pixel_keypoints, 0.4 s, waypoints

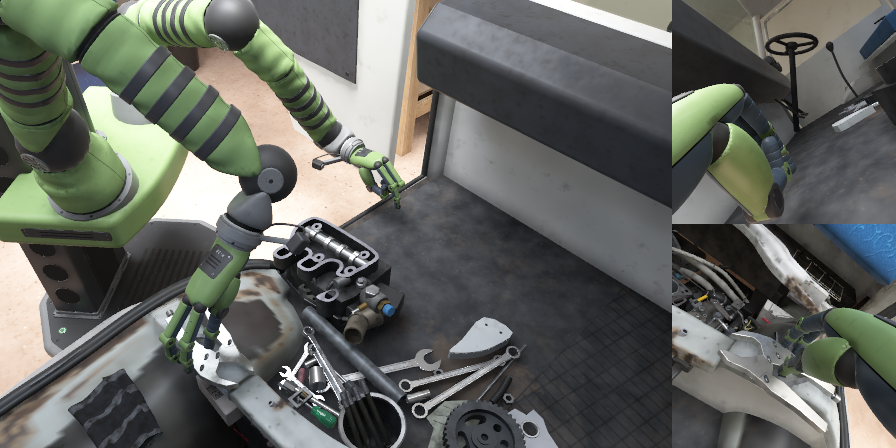R -165 159 786, -5 75 66, -69 45 -56, 24, tips 18 69 140, 27 109 145, 6 106 144. L 136 -46 1220, 54 84 5, -43 22 88, 0, tips 22 -47 91, 15 -41 144, 6 -33 81. Camera 868, 1 -73 -69

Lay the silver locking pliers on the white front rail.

R379576501401646504372676497t508499500i502518494m500517498 L530402500t500500500i500500500m500500500
